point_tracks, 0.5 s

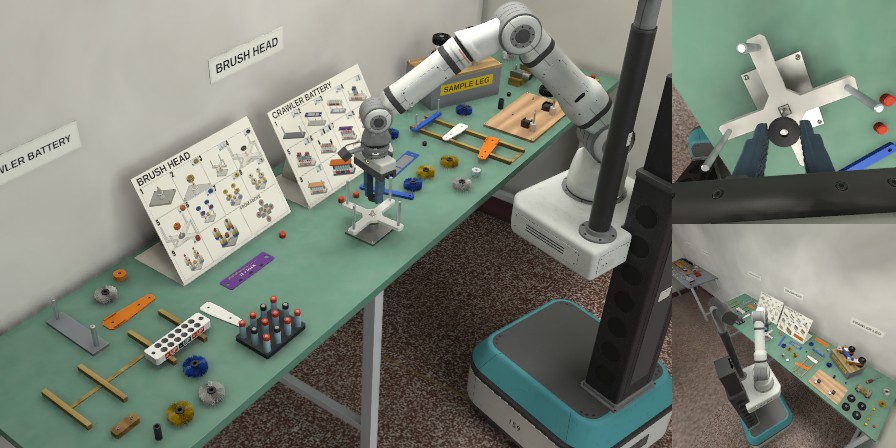R 95 -73 2059, 1 82 58, -58 -46 67, 30. Base. Camera 1239, 0 -82 -58
0: (373.9, 152.4, 1.990)
1: (379.1, 198.3, 2.042)
2: (366.9, 189.5, 2.076)
base: (0.000, 0.000, 0.000)

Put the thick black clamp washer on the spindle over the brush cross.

0: (372.8, 162.1, 2.005)
1: (377.3, 207.2, 2.058)
2: (366.0, 199.0, 2.089)
